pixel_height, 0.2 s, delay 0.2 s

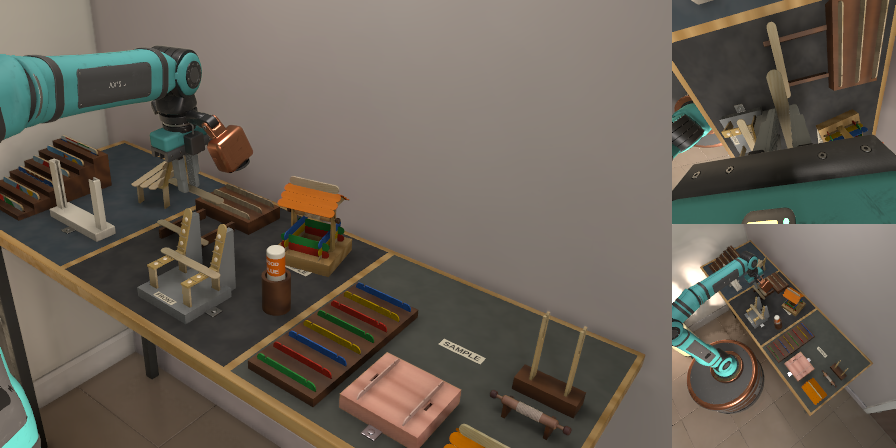R -266 579 1197, 5 100 6, 61 -8 79, 17. Camera 735, 2 48 88, 100 -4 0

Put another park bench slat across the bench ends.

R173195179505500495483
